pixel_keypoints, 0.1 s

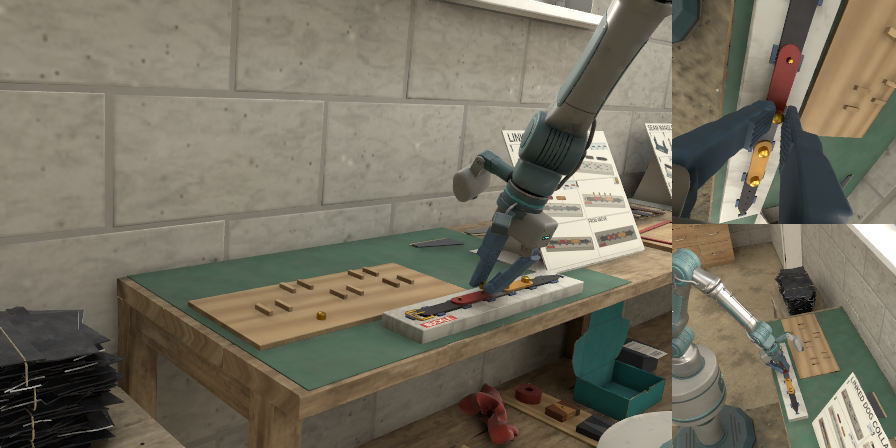R 234 91 1071, -31 83 46, -59 -55 59, 12. Camera 1185, 8 -97 -23

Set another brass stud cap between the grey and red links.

R675494501649594502637579500
